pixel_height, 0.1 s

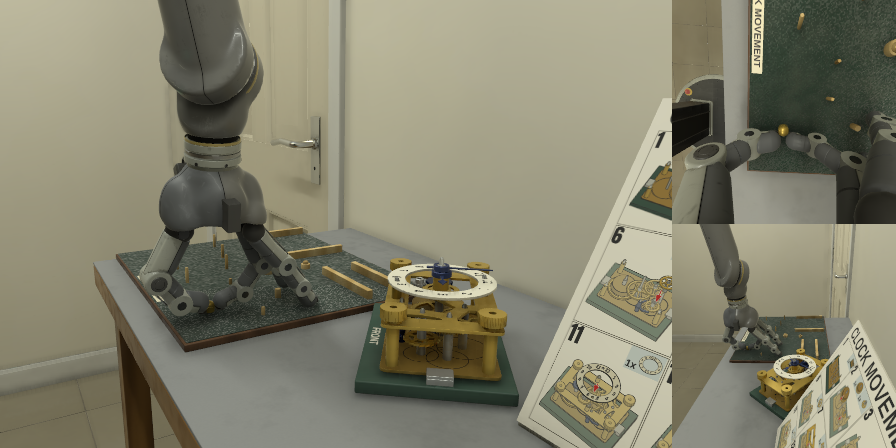R -146 245 629, -8 99 15, 85 -1 52, 5, tips 0 -16 158, 30 110 168, 0 12 160, -30 114 166. Base. Camera 267, 0 22 97, 100 -1 0

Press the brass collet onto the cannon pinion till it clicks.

R211307020500500502495t500504498i500504497m500494496r500504497 B500500500
